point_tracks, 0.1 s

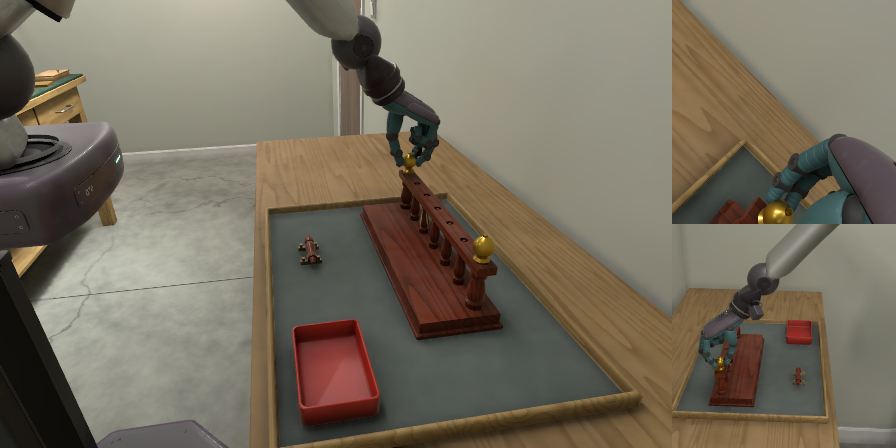R 136 -121 789, 2 88 48, 94 -18 30, 16, tips 17 30 124, 25 61 125, 6 63 125, -10 41 58, -22 41 52. Base. Camera 1265, -2 -88 -48
0: (412.4, 91.7, 0.732)
1: (399.4, 159.2, 0.784)
2: (416.7, 156.5, 0.794)
3: (0.017, 0.030, 0.124)
4: (0.025, 0.061, 0.125)
5: (0.006, 0.063, 0.125)
6: (-0.010, 0.041, 0.058)
7: (-0.022, 0.041, 0.052)
base: (0.000, 0.000, 0.000)

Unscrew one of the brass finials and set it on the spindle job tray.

0: (412.3, 91.4, 0.729)
1: (404.1, 159.1, 0.780)
2: (411.4, 156.3, 0.793)
3: (0.018, 0.054, 0.115)
4: (0.022, 0.047, 0.120)
5: (0.006, 0.050, 0.120)
7: (-0.021, 0.041, 0.052)
